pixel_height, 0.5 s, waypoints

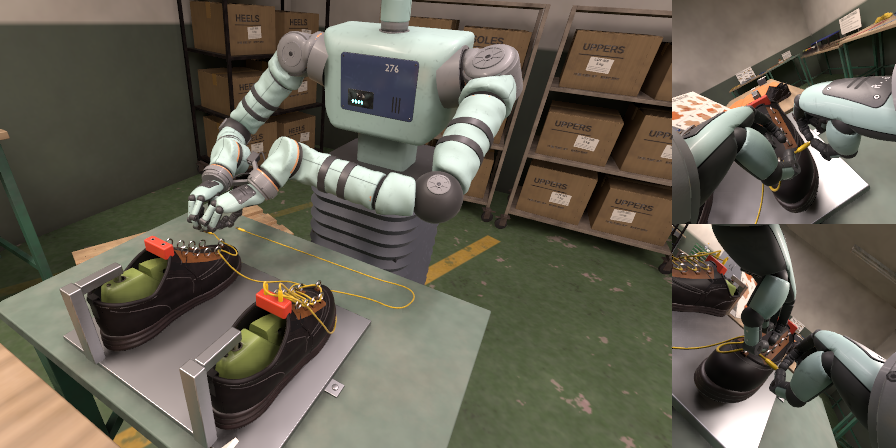R -243 407 637, -3 84 -55, -31 -53 -79, 0, tips 16 32 90, 16 43 92, 6 38 52. L -211 393 624, -45 89 -1, 50 26 82, 6, tips 15 -26 91, 15 -53 92, 5 -37 62. Base. Camera 491, 3 50 86, 100 -6 0

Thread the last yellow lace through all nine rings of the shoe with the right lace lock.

R200232084500500500501t500504498i500496497m500500500 L211233088496497491500t500500500i500500499m500500500 B500500500
